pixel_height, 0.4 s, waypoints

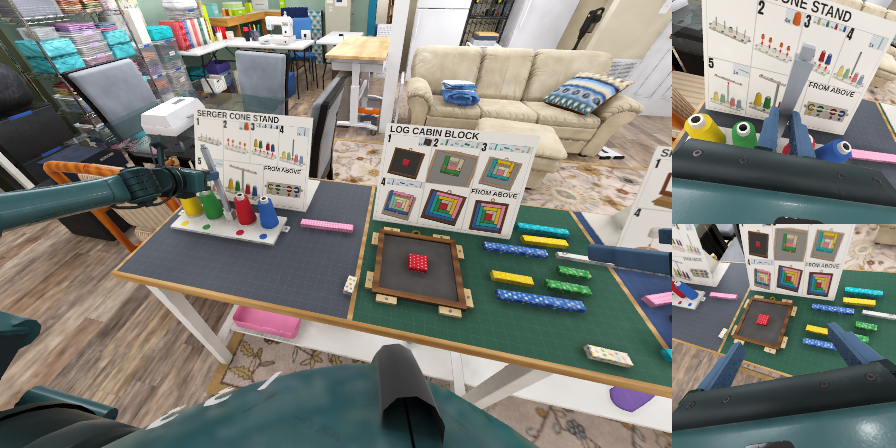R 389 241 211, -17 65 74, 97 0 23, 110. L -345 378 585, 20 44 87, 97 0 -22, 15. Base. Head 12 44. Camera 566, 0 70 72, 100 0 0

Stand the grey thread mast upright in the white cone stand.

R638244325 L211177178500500500486 B500500500
